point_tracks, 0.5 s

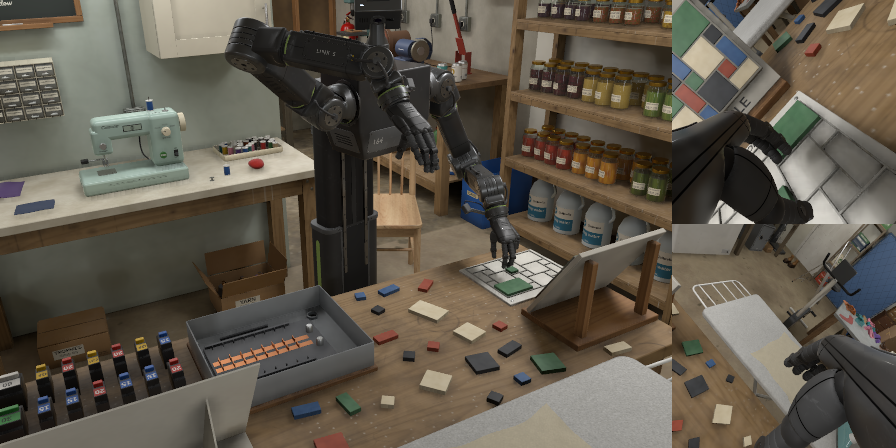R 162 -129 1205, 3 91 41, 62 30 -72, 81, tips 13 -10 103, 18 89 104, 3 90 105, -11 90 102, -24 88 86. L 459 99 1672, 3 91 41, -31 -38 87, 47, tips 12 -10 104, 20 -70 105, 5 -69 106, -8 -34 56, -18 -33 50. Base. Camera 837, -3 -91 -41
0: (416.8, 100.0, 1.156)
1: (398.0, 153.9, 1.242)
2: (433.7, 165.1, 1.169)
3: (0.013, -0.010, 0.103)
4: (0.018, 0.089, 0.104)
5: (0.003, 0.090, 0.105)
6: (-0.011, 0.090, 0.102)
7: (-0.024, 0.088, 0.086)
10: (502.5, 219.2, 1.622)
11: (492.4, 253.3, 1.701)
12: (505.7, 263.7, 1.643)
13: (0.012, -0.010, 0.104)
14: (0.020, -0.070, 0.105)
15: (0.005, -0.069, 0.106)
16: (-0.008, -0.034, 0.056)
17: (-0.018, -0.033, 0.050)
base: (0.000, 0.000, 0.000)

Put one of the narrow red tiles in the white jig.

0: (416.6, 100.0, 1.156)
1: (397.8, 153.9, 1.242)
2: (433.6, 165.1, 1.169)
10: (459.7, 221.7, 1.596)
11: (456.4, 254.1, 1.685)
12: (458.2, 269.2, 1.605)
13: (0.012, 0.001, 0.104)
14: (0.020, -0.080, 0.105)
15: (0.005, -0.080, 0.106)
16: (-0.008, -0.034, 0.055)
17: (-0.017, -0.032, 0.051)
